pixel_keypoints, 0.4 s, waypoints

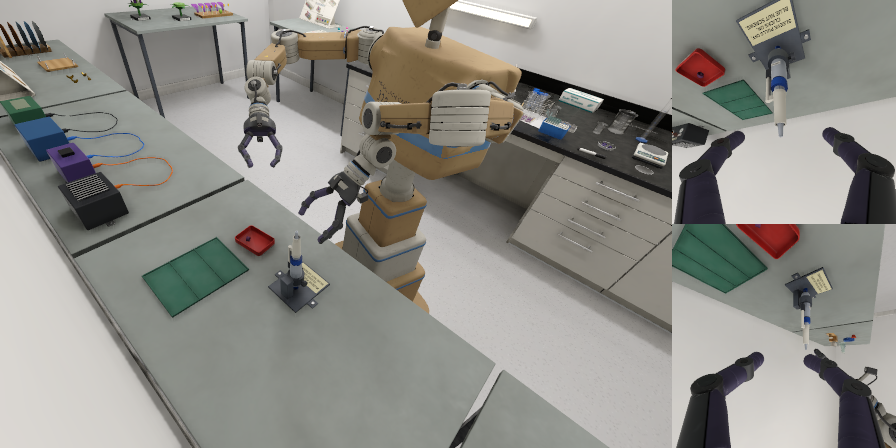R -211 -175 935, 11 96 -27, 98 -6 19, 46, tips 0 -32 146, 0 31 146. L -57 0 808, -65 73 22, 48 62 -62, 91, tips 0 53 146, 0 -54 146. Base. Camera 808, 9 -73 -68

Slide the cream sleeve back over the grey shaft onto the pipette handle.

R423352499412407499439407500t500500499i500499500 L515416439497501463477454474t500501500i500500500 B500500500
